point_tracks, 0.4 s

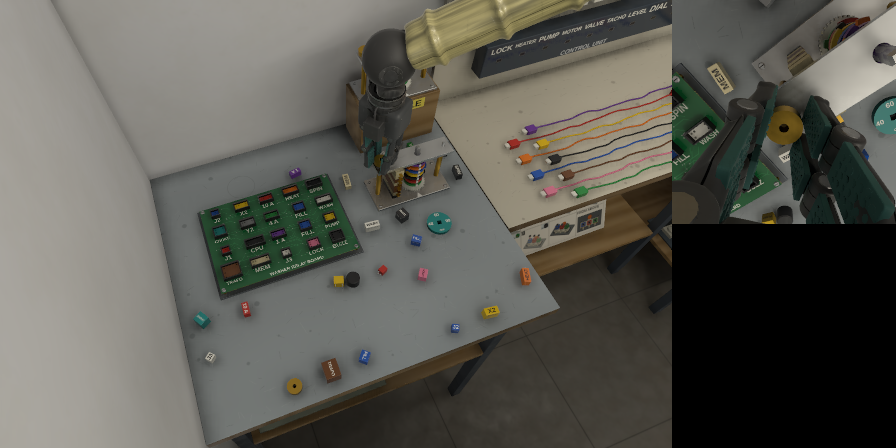R 87 -130 954, 2 54 84, 84 44 -30, 22. Base. Camera 1679, -2 -54 -84
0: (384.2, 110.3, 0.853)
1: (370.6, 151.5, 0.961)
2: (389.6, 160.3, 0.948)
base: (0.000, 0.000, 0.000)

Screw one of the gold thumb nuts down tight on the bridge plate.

0: (383.6, 109.9, 0.853)
1: (378.4, 149.2, 0.963)
2: (381.9, 161.9, 0.945)
